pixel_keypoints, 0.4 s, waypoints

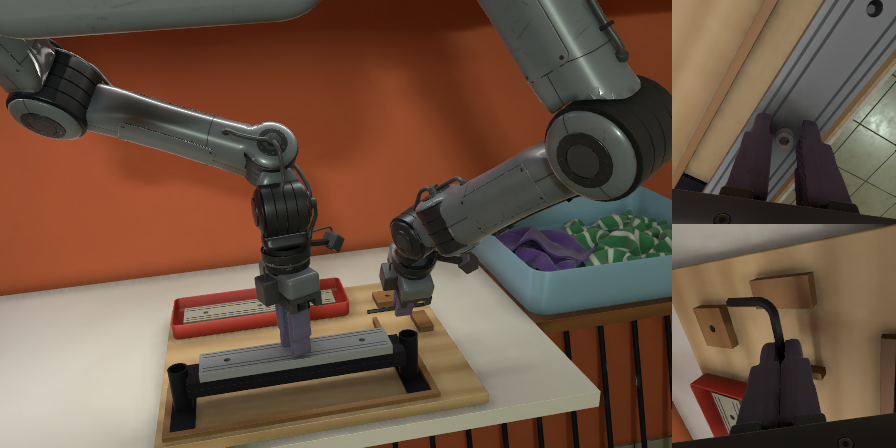R 114 140 1072, -4 63 77, 18 77 -62, 5. L -59 172 921, 7 93 36, 53 27 -80, 22. Base. Camera 590, -6 -93 -36

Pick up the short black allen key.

R574559500563613499567628502 L451563500
